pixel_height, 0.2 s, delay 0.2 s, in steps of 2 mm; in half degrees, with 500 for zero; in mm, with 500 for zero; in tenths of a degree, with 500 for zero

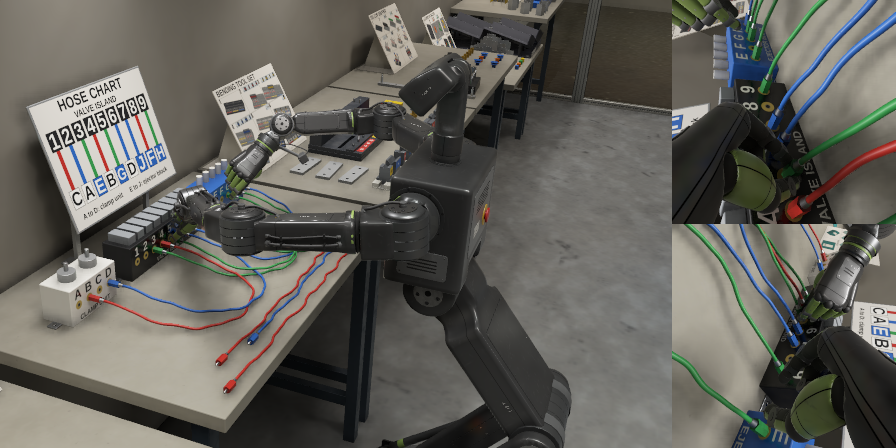R -232 854 1972, -47 86 18, -36 0 -93, 14, tips 15 27 124, 15 67 125, 7 43 74, -10 40 66, -22 39 59. L -362 903 1789, -56 80 19, -28 3 -96, 2, tips 13 -33 124, 16 -56 125, 6 -45 63, -10 -43 56, -22 -42 51. Base. Camera 1804, 2 43 90, 100 -5 0

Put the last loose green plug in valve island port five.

R235192475500500500499t500500500i500500500m500500500r500500499l500500500 L174235452500500500498t503476490i504523489m500500500r500500500l501501501 B500500500
